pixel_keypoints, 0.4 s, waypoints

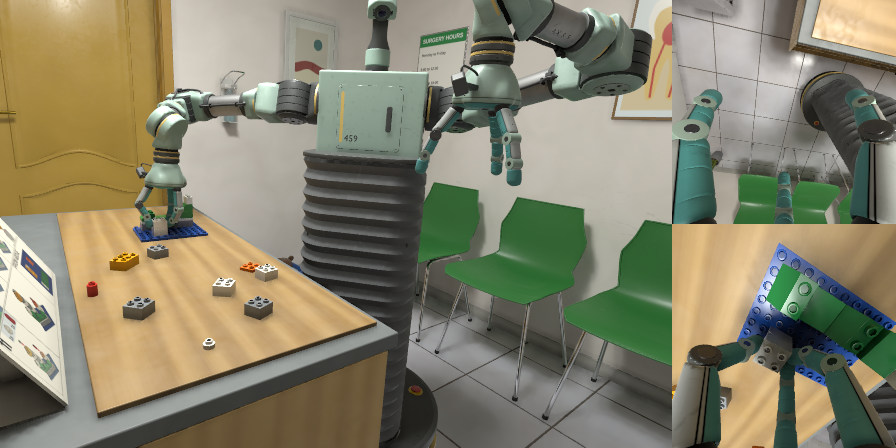R -432 -4 993, -10 98 19, 82 -2 57, 19, tips 0 -34 146, 5 8 143, -5 8 143. L 216 -84 607, -5 97 24, -97 -10 20, 142, tips 0 82 147, 71 -41 147, -71 -41 147. Base. Camera 298, 6 -97 -23

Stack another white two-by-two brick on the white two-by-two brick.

R331425500314496491344496510t500476499i514503504m486503503 L649295500 B500500500
